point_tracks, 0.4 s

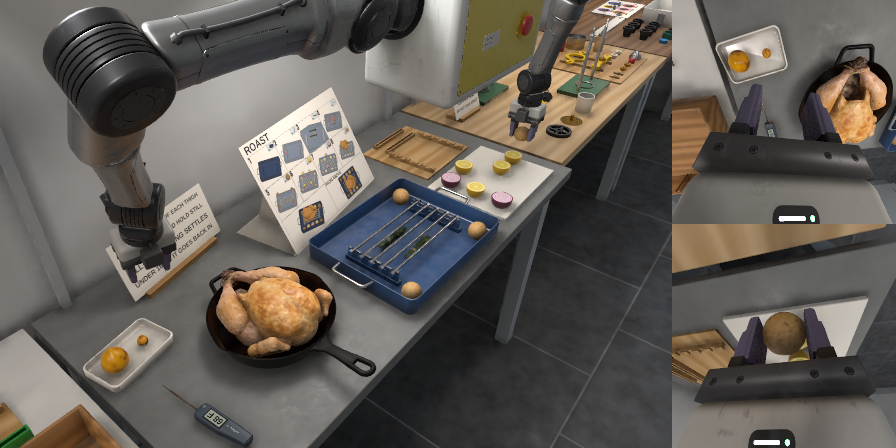R 585 -284 1708, 1 80 60, 77 37 -51, 47. L -342 75 986, -18 61 77, 82 -34 47, 50. Base. Camera 875, 0 -80 -60
0: (529.3, 96.6, 1.636)
1: (511.4, 129.4, 1.725)
2: (531.6, 135.6, 1.691)
10: (139.9, 223.6, 0.894)
11: (164.7, 257.1, 1.002)
12: (127.0, 271.6, 0.969)
base: (0.000, 0.000, 0.000)

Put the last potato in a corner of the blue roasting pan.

0: (515.5, 99.1, 1.592)
1: (497.5, 133.6, 1.676)
2: (518.6, 138.6, 1.649)
10: (139.6, 223.5, 0.893)
11: (164.4, 257.1, 1.001)
12: (126.6, 271.6, 0.969)
